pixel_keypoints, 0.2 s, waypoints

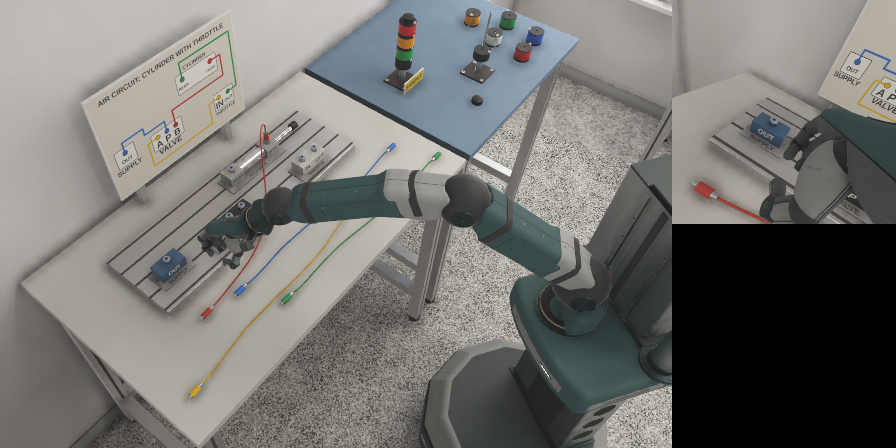R -260 82 1387, -24 79 56, -83 -46 31, 15, tips 17 26 106, 17 68 108, 6 44 74. Base. Camera 2095, 0 -61 -79

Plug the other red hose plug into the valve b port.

R381519498382586500371578498t501500500i500500500m500500500 B500500500
